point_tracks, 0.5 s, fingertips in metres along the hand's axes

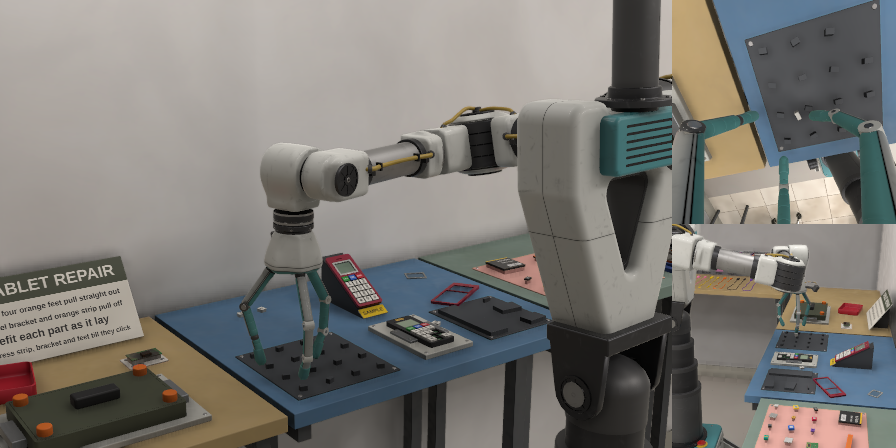R -65 206 1431, -1 97 23, 98 5 -17, 84, tips 0 -49 199, 42 24 199, -42 24 199. Base. Camera 608, -1 -97 -26
0: (292.4, 283.2, 1.403)
1: (258.9, 356.6, 1.439)
2: (326.2, 361.8, 1.422)
3 thumb: (0.000, -0.049, 0.199)
4 index: (0.042, 0.024, 0.199)
5 middle: (-0.042, 0.024, 0.199)
base: (0.000, 0.000, 0.000)

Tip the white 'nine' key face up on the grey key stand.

0: (284.0, 289.9, 1.394)
1: (249.1, 363.6, 1.429)
2: (317.0, 369.5, 1.412)
3 thumb: (0.000, -0.048, 0.199)
